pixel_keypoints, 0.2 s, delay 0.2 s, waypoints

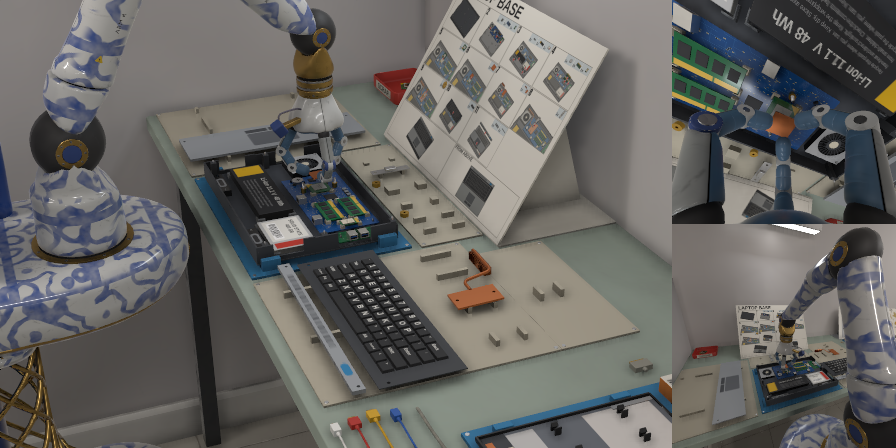R -30 -83 1899, 3 89 46, -34 -43 84, 27, tips 0 -22 132, 19 10 132, -18 10 132. Base. Camera 832, -3 -89 -46

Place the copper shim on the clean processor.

R479341502485444506479433499t500501499i496499498m504499498 B500500500
